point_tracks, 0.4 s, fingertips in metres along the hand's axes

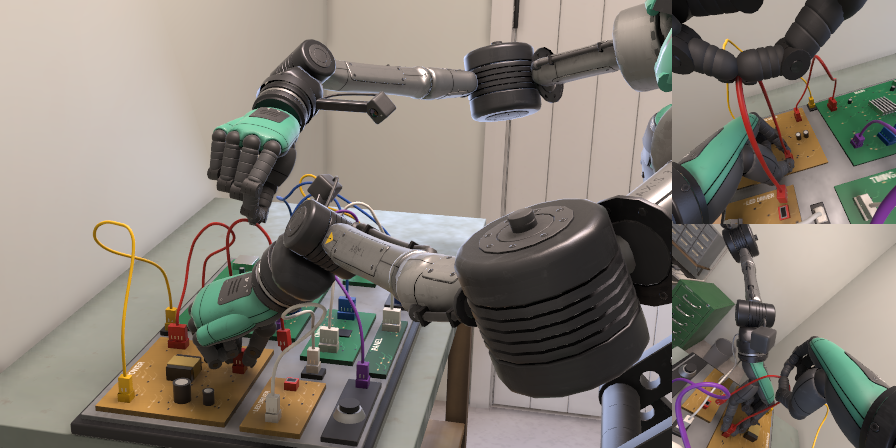R -87 2 986, -24 96 -12, -15 -16 -98, 0, tips 17 40 108, 19 53 109, 7 45 63, -11 43 56, -22 42 51. L -105 139 1040, 2 74 68, 99 8 -12, 0, tips 15 -35 124, 17 -55 126, 6 -45 63, -10 -43 56, -22 -42 51. Base. Camera 514, 0 -95 -32
0: (278.3, 111.9, 1.001)
1: (250.6, 227.0, 0.996)
2: (245.9, 223.7, 0.976)
3 thumb: (0.017, 0.040, 0.108)
4 index: (0.019, 0.053, 0.109)
5 middle: (0.007, 0.045, 0.063)
6 ring: (-0.011, 0.043, 0.056)
7 little: (-0.022, 0.042, 0.051)
10: (225.5, 274.6, 0.959)
11: (245.4, 354.9, 1.039)
12: (226.9, 353.0, 1.042)
13 thumb: (0.015, -0.035, 0.124)
14 index: (0.017, -0.055, 0.126)
15 middle: (0.006, -0.045, 0.063)
16 ring: (-0.010, -0.043, 0.056)
17 little: (-0.022, -0.042, 0.051)
base: (0.000, 0.000, 0.000)

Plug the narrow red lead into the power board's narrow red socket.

0: (277.4, 112.1, 1.001)
1: (249.7, 227.2, 0.996)
2: (245.1, 224.0, 0.976)
3 thumb: (0.019, 0.050, 0.102)
4 index: (0.020, 0.045, 0.104)
6 ring: (-0.011, 0.042, 0.056)
10: (225.4, 277.6, 0.960)
11: (245.7, 358.2, 1.039)
12: (227.2, 356.4, 1.042)
13 thumb: (0.016, -0.043, 0.121)
14 index: (0.018, -0.047, 0.123)
